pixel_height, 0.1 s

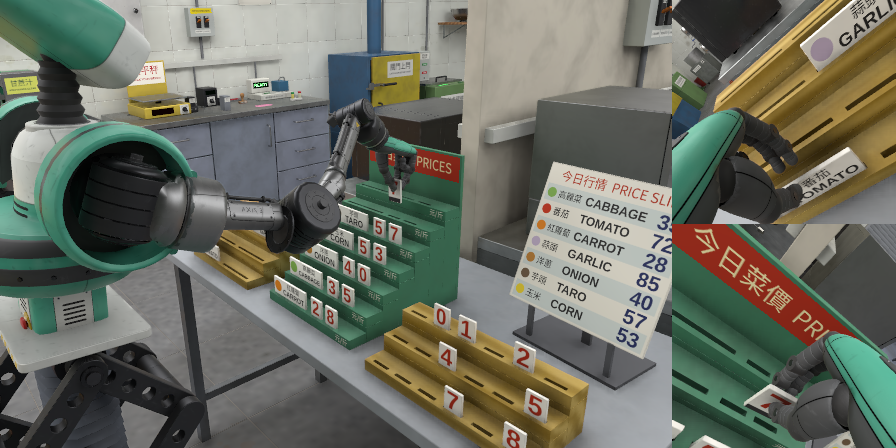R 129 371 1253, 12 99 9, 78 -15 61, 2, tips 14 37 124, 24 53 126, 6 54 125, -10 43 56, -22 42 51. L -386 580 1497, 15 98 13, -77 20 -61, 18, tips 15 -31 125, 24 -63 126, 6 -63 125, -10 -40 66, -22 -39 60. Base. Camera 662, -1 35 94, 100 3 0

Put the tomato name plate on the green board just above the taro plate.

R395193263498500503498t502512496i498494497m500495498r500500500l500500500 L206234083500500500499t500501500i500500500m500501500r500500500l500500500 B500500500
